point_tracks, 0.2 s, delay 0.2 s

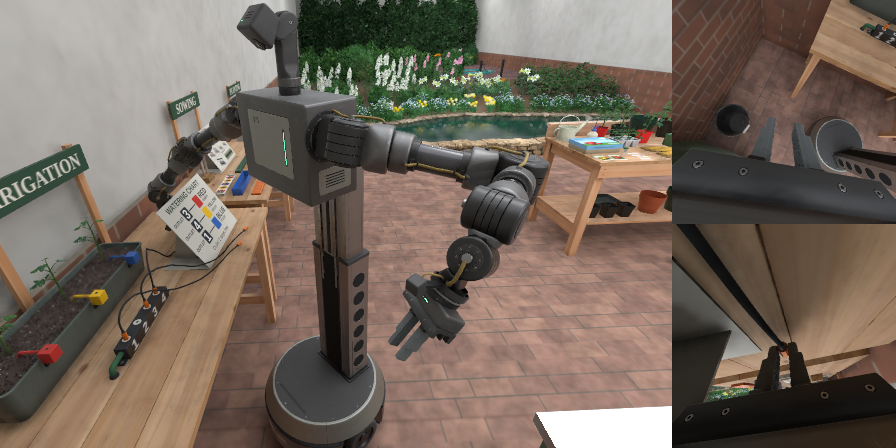R -748 -14 1722, 0 34 94, -100 3 -1, 14. L 116 223 624, -53 80 29, -23 -46 86, 24. Base. Camera 831, -3 -87 -48
0: (175.4, 211.3, 1.609)
1: (189.2, 220.0, 1.722)
2: (182.5, 220.2, 1.722)
10: (439.5, 296.8, 0.590)
11: (394.2, 336.4, 0.643)
12: (403.7, 355.0, 0.605)
base: (0.000, 0.000, 0.000)

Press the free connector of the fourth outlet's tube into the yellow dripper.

0: (168.2, 199.5, 1.567)
1: (180.0, 215.6, 1.664)
2: (175.9, 215.5, 1.664)
10: (439.7, 296.6, 0.590)
11: (394.4, 336.2, 0.643)
12: (403.9, 354.8, 0.606)
base: (0.000, 0.000, 0.001)
